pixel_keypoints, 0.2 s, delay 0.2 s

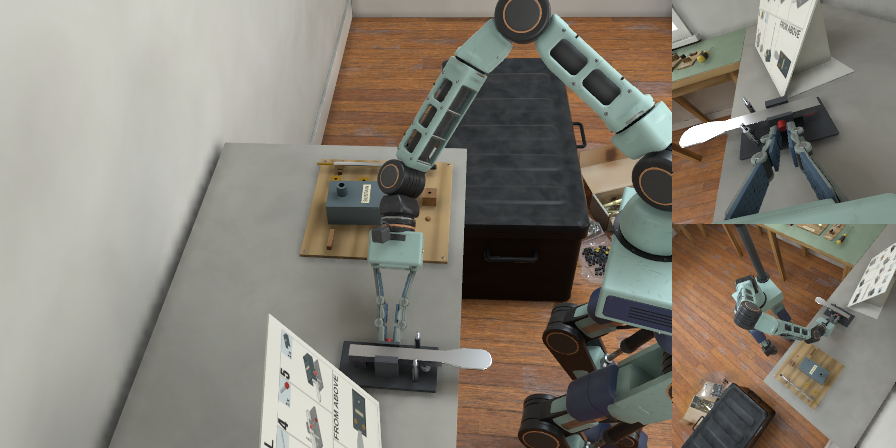R 96 195 1343, -9 98 -15, -98 -6 18, 13. Base. Camera 1957, -9 -70 -71

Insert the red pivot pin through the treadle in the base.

R558562500565663499541661501 B500500500
